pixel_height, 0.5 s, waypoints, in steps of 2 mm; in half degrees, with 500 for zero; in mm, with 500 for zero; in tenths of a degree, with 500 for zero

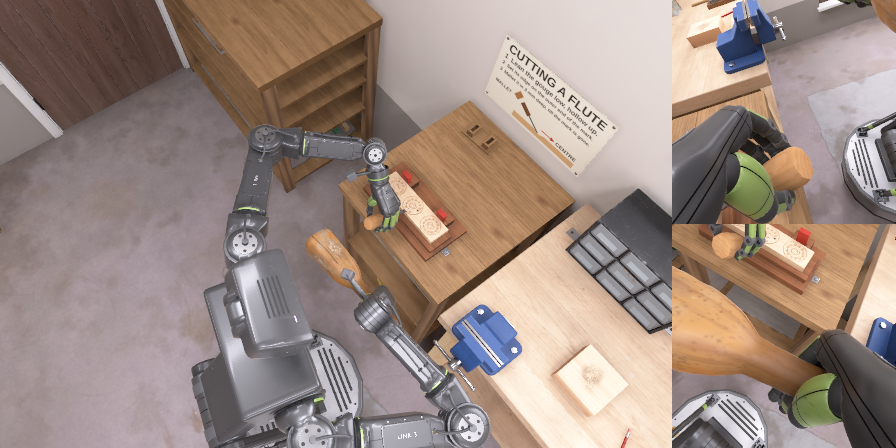R 46 1244 337, -40 92 0, 73 32 61, 0, tips 13 50 119, 20 41 121, 5 35 117, -11 44 118, -27 46 108. L 81 1303 601, -29 93 -23, -66 -2 75, 32, tips 4 -22 123, 21 -68 125, 5 -70 125, -12 -70 122, -27 -68 109. Base. Camera 2278, -2 91 42, 100 2 0

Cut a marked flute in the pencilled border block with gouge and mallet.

R383292503495525496500t510529482i496472479m499500500r500500500l501500500 L373221488500500501483t510463487i499518494m500510496r500507498l500500500 B500500500
